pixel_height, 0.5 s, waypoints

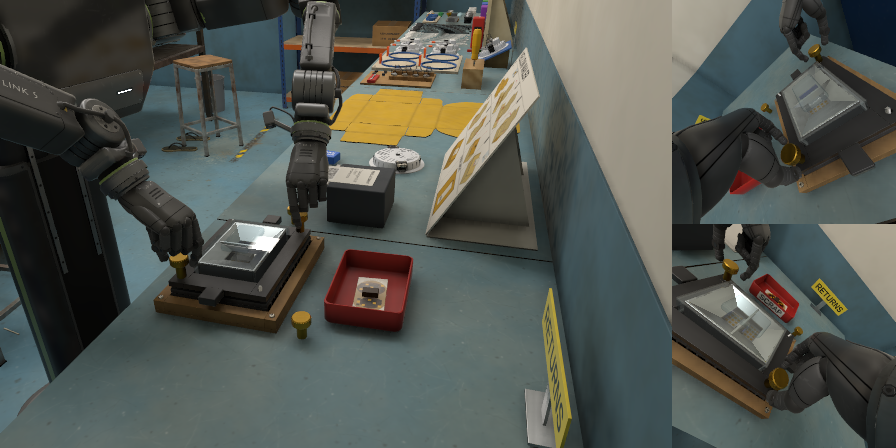R -226 395 639, -1 100 0, 95 1 -30, 21, tips 12 17 104, 13 63 106, 5 37 57, -8 35 49, -18 33 44. L -59 395 772, 1 100 1, 12 -1 99, 22, tips 12 -17 105, 13 -64 105, 5 -37 56, -9 -35 49, -19 -34 45. Base. Camera 473, 0 47 88, 100 1 0

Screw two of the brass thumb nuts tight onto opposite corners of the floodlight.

R177257077501424500501t500499500i500500500m500500505r499499506l500499505 L300213079498414501499t501501500i500502500m500500505r500501504l500501503 B500500500
